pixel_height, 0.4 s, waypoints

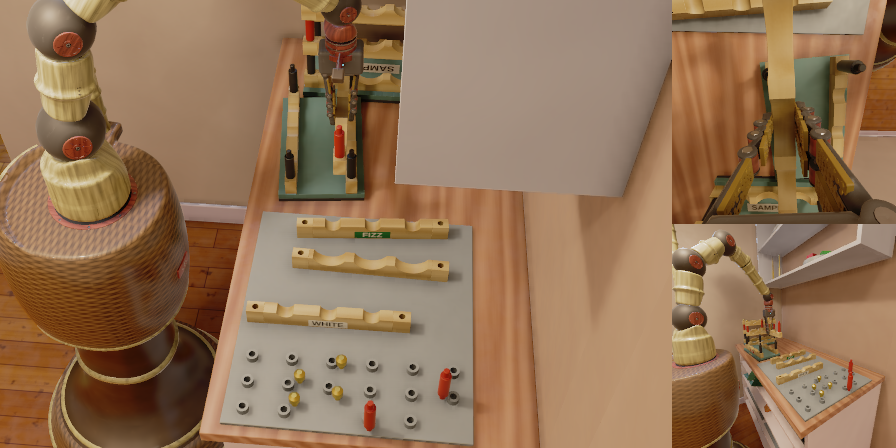R 5 1271 1424, 1 100 0, -100 1 4, 25. Base. Camera 1484, 0 76 65, 100 1 0

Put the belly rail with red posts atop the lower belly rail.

R336101210501496500475
